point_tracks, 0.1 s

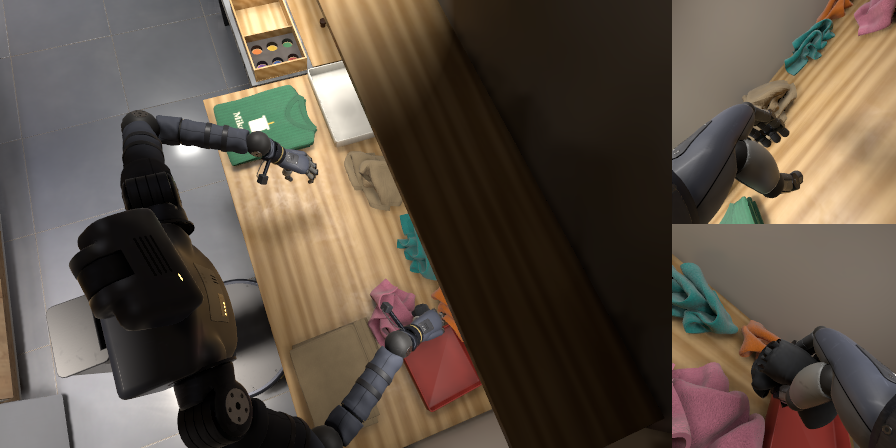R 282 297 1242, 16 19 97, 87 -48 -5, 16, tips 15 32 125, 21 61 125, 4 64 125, -13 58 122, -27 59 109. L -119 -150 1322, 1 33 95, -100 -4 3, 50, tips 15 -14 124, 21 -79 125, 4 -79 125, -13 -79 122, -28 -81 110. Base. Camera 2136, 7 -31 -95
0: (427.2, 318.9, 1.126)
1: (419.6, 320.1, 1.243)
2: (429.7, 314.7, 1.241)
3: (0.015, 0.032, 0.125)
4: (0.021, 0.061, 0.125)
5: (0.004, 0.064, 0.125)
6: (-0.013, 0.058, 0.122)
7: (-0.027, 0.059, 0.109)
10: (295.4, 161.0, 1.208)
11: (288.9, 177.6, 1.323)
12: (309.7, 178.3, 1.321)
13: (0.015, -0.014, 0.124)
14: (0.021, -0.079, 0.125)
15: (0.004, -0.079, 0.125)
16: (-0.013, -0.079, 0.122)
17: (-0.028, -0.081, 0.110)
base: (0.000, 0.000, 0.000)

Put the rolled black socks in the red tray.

0: (433.1, 328.4, 1.123)
1: (425.4, 328.9, 1.240)
2: (435.3, 324.5, 1.238)
3: (0.015, 0.033, 0.124)
4: (0.021, 0.060, 0.125)
5: (0.004, 0.065, 0.125)
16: (-0.013, -0.078, 0.122)
